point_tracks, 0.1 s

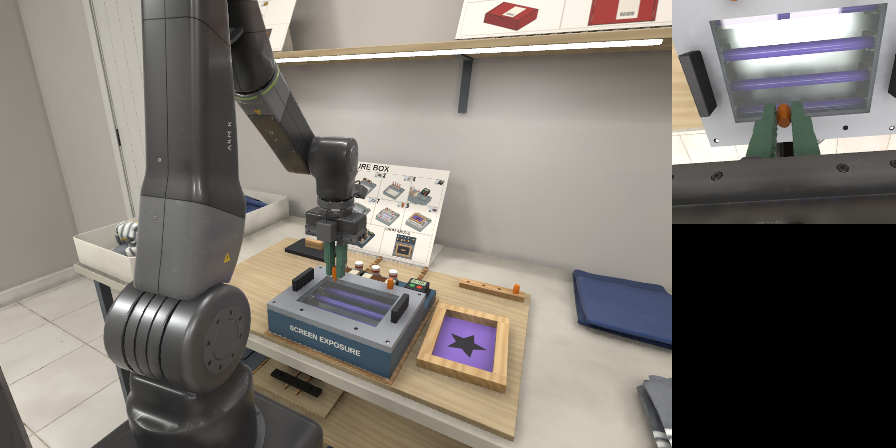R -1 92 717, 0 94 34, 87 17 -47, 13. Base. Camera 1286, 0 -94 -34
0: (334.7, 212.0, 0.676)
1: (327.6, 267.0, 0.725)
2: (341.7, 270.8, 0.710)
base: (0.000, 0.000, 0.000)

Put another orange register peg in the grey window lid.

0: (312.3, 216.8, 0.656)
1: (306.9, 273.3, 0.704)
2: (319.3, 276.9, 0.690)
